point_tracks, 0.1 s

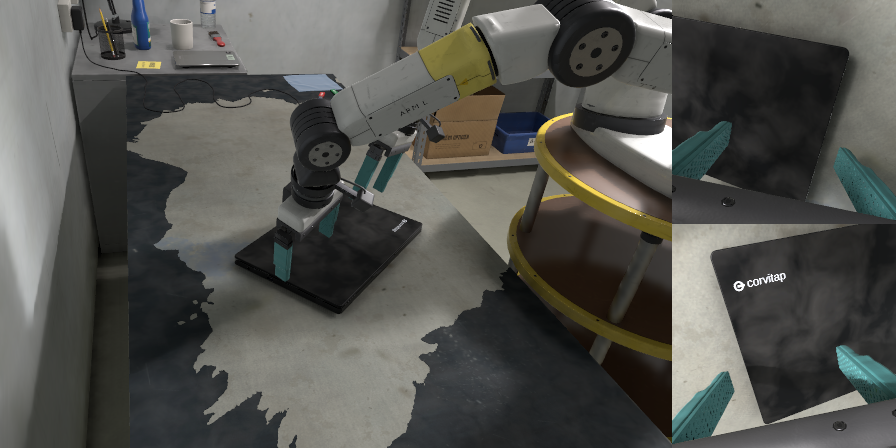R 67 -70 1153, -38 83 41, -46 22 -86, 110. L -53 44 954, -12 63 77, -58 58 -57, 110. Camera 1323, 9 -84 -54
0: (392.5, 137.0, 1.103)
1: (379.8, 183.8, 1.209)
2: (354.2, 194.4, 1.097)
10: (310.0, 202.7, 0.861)
11: (279.7, 272.9, 0.917)
12: (326.4, 226.3, 0.991)

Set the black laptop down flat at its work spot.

0: (392.5, 137.8, 1.102)
1: (379.8, 184.5, 1.208)
2: (354.2, 195.2, 1.096)
10: (310.6, 202.2, 0.861)
11: (280.1, 272.4, 0.917)
12: (326.8, 225.8, 0.990)
